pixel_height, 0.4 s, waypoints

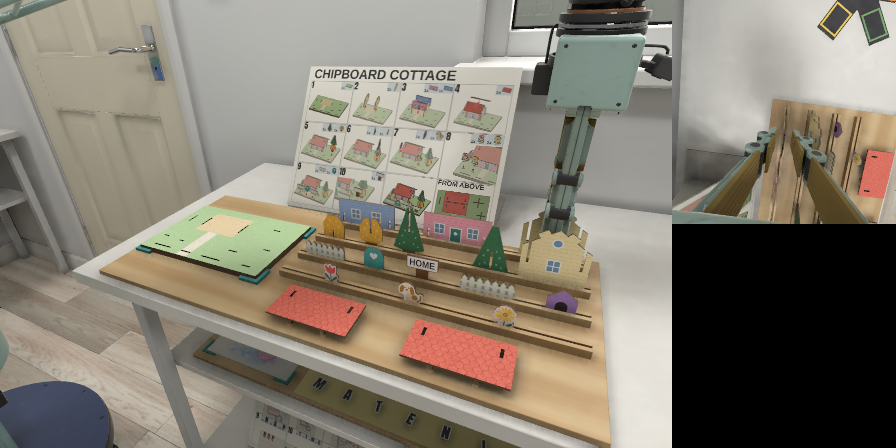R 300 288 523, -1 100 1, -46 0 -89, 28. Base. Camera 382, -3 47 88, 100 6 0

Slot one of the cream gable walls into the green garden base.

R554223081500500499500 B500500500
